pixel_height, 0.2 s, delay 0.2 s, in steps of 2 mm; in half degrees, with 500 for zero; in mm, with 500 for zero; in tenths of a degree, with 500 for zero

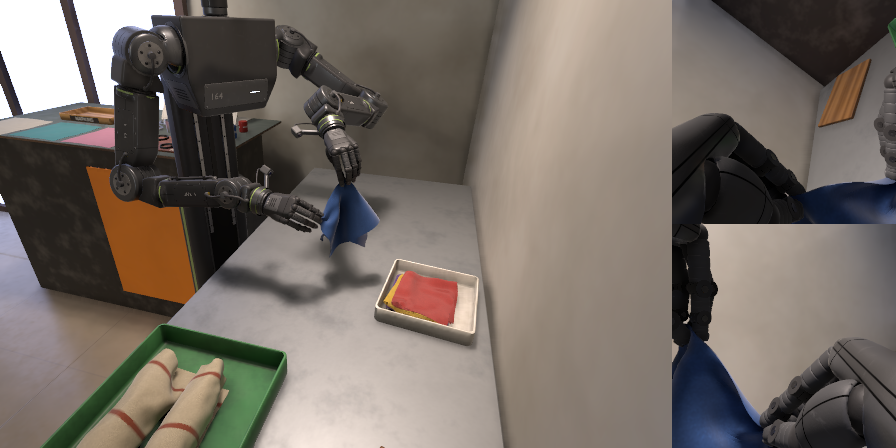R -30 383 742, 86 49 13, 38 -46 -80, 0, tips 11 34 104, 19 40 105, 3 43 105, -10 38 102, -24 40 92. L 24 312 778, 25 93 -27, -20 32 93, 0, tips 11 -34 104, 18 -44 106, 3 -46 104, -11 -38 102, -24 -40 92. Base. Camera 1383, 1 48 88, 100 -3 0

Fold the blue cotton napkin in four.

R318216499501500498500t504524489i497486494m501494497r500500500 L342180536501500500500t504479490i498517492m500504498 B500500500
